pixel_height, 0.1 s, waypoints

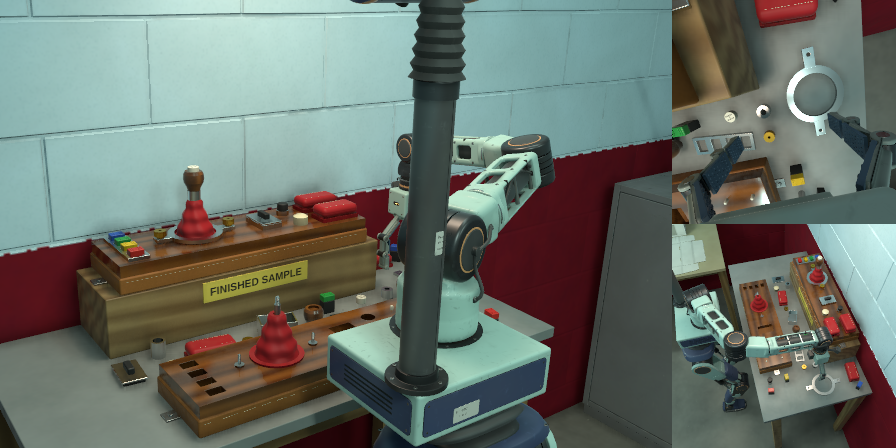R 188 663 1704, -1 100 -2, 80 2 60, 134. Base. Camera 751, 1 32 95, 100 -3 0

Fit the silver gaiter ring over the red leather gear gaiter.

R418263063502497499500 B500501500
